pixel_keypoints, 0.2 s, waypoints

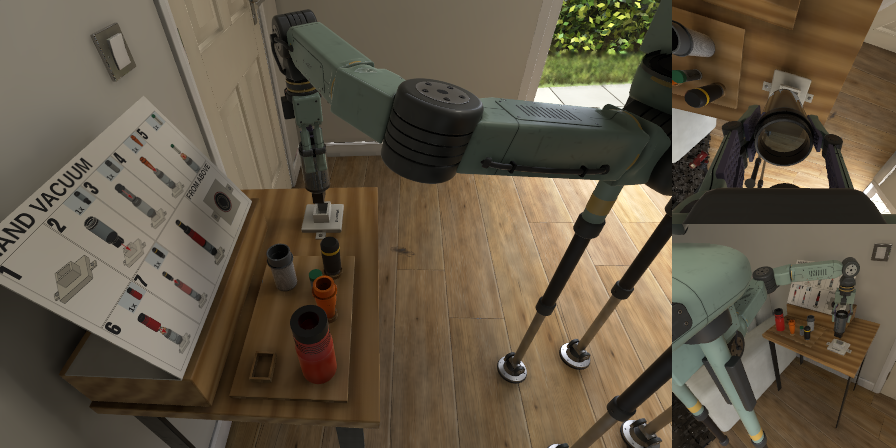R -50 -149 799, 8 74 66, -18 -64 74, 58. Base. Camera 618, -8 -74 -67

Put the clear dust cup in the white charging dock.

R472328530481415533477392522 B500500500
